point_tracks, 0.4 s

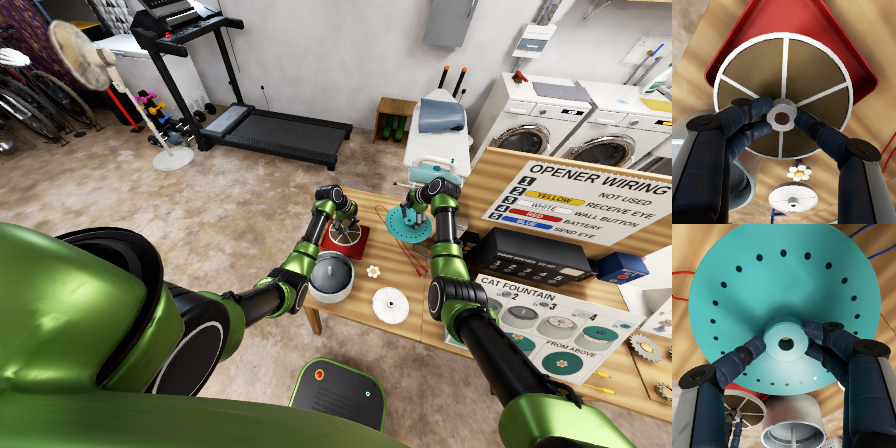R 301 -17 920, 0 60 80, 53 68 -51, 33, tips 0 -25 144, 12 25 146, -12 26 146. L 41 20 966, -1 61 79, 93 -28 22, 19, tips 0 18 144, 12 -19 146, -12 -17 146. Base. Camera 896, 0 -60 -80
0: (416.8, 198.8, 0.824)
1: (403.8, 214.6, 0.933)
2: (412.7, 223.3, 0.906)
3: (0.000, -0.025, 0.144)
4: (0.012, 0.025, 0.146)
5: (-0.012, 0.026, 0.146)
10: (345.9, 209.3, 0.871)
11: (348.8, 226.4, 0.970)
12: (340.4, 229.0, 0.962)
13: (0.000, 0.018, 0.144)
14: (0.012, -0.019, 0.146)
15: (-0.012, -0.017, 0.146)
base: (0.000, 0.000, 0.000)

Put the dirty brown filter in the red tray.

0: (416.8, 198.7, 0.823)
1: (405.1, 215.8, 0.929)
2: (411.4, 222.0, 0.910)
3: (0.000, -0.005, 0.137)
4: (0.012, 0.007, 0.141)
5: (-0.012, 0.006, 0.140)
10: (346.2, 213.3, 0.914)
11: (347.6, 229.5, 1.012)
12: (342.7, 231.2, 1.007)
13: (0.000, -0.001, 0.136)
14: (0.012, -0.001, 0.139)
15: (-0.012, -0.002, 0.140)
